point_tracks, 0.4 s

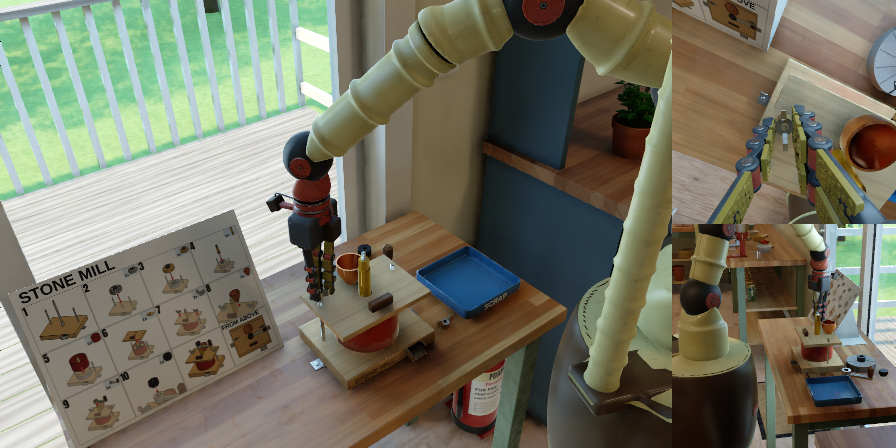R -32 119 1110, 5 82 56, 48 -51 71, 17. Camera 892, -5 -82 -56
0: (313.7, 234.4, 1.042)
1: (313.0, 292.2, 1.096)
2: (322.9, 280.4, 1.123)

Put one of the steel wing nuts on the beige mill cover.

0: (314.0, 239.5, 1.048)
1: (314.4, 295.5, 1.105)
2: (322.1, 286.2, 1.126)
